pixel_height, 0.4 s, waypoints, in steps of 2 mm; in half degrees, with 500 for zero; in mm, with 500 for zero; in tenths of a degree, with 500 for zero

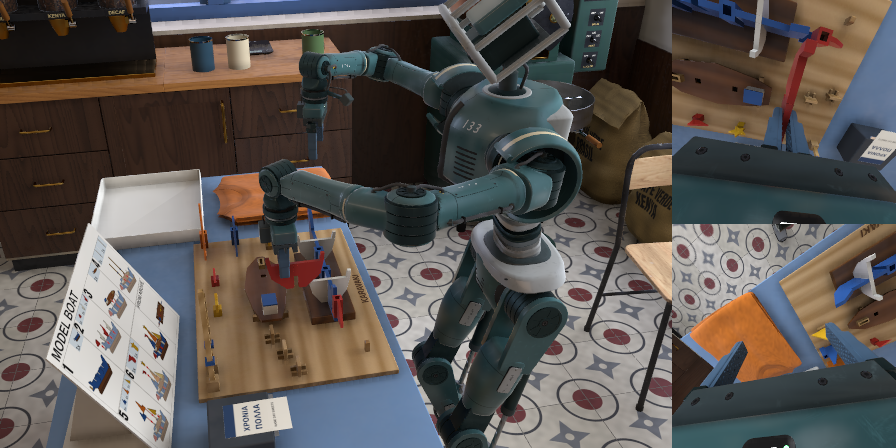R -59 694 1607, -1 100 -1, -11 -1 -99, 110. L -116 773 1151, 0 100 0, 20 0 -98, 7. Base. Camera 1809, -1 50 87, 100 1 0

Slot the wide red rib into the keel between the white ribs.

R315144557 L310233513501501499493 B500500500
